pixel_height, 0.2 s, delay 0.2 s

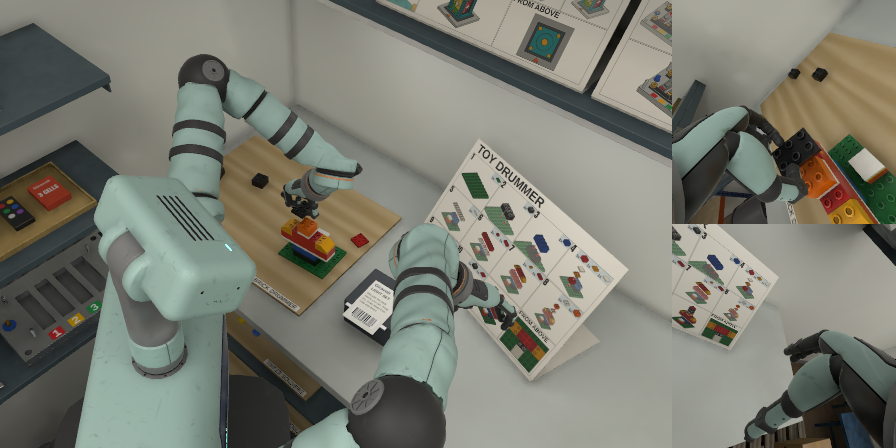R 215 815 564, 0 100 0, 100 0 9, 81, tips 13 -10 103, 18 89 104, 3 90 105. L -67 989 968, 0 100 0, 83 0 -56, 17, tips 14 -19 91, 14 -58 91, 5 -38 53. Base. Camera 1140, 1 73 69, 100 -1 0

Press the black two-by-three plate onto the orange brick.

R470321326 L305217141500503500485t500495498i501507498m500500501 B500500500
